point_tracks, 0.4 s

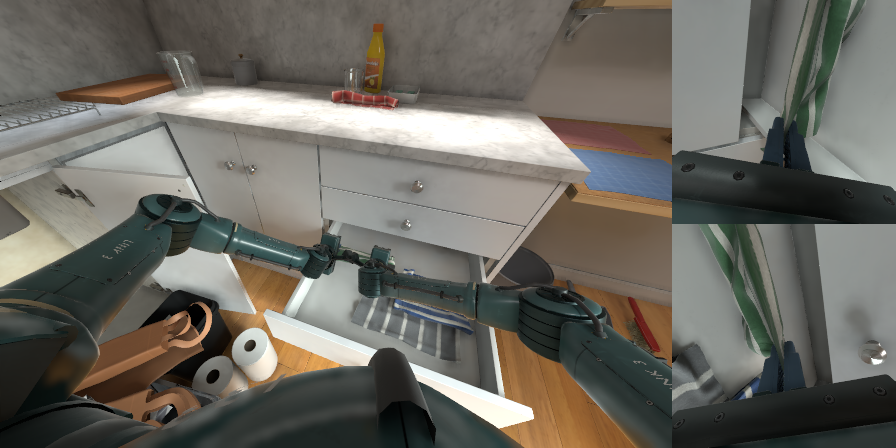R 142 113 707, 29 -8 95, 21 -97 -14, 3. L 4 78 745, 28 -8 96, -22 97 14, 4. Base. Head 12 42. Camera 1143, 0 -74 -67
0: (375.4, 269.0, 0.593)
1: (379.0, 262.2, 0.709)
2: (380.8, 255.2, 0.705)
10: (324.4, 254.2, 0.630)
11: (335.3, 250.0, 0.747)
12: (336.9, 243.2, 0.743)
base: (0.000, 0.000, 0.000)
head: (0.209, 0.733)

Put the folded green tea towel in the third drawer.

0: (372.3, 280.6, 0.582)
1: (376.1, 273.5, 0.698)
2: (377.9, 266.3, 0.696)
10: (320.6, 264.8, 0.620)
11: (332.0, 260.3, 0.736)
12: (333.6, 253.4, 0.734)
head: (0.211, 0.733)
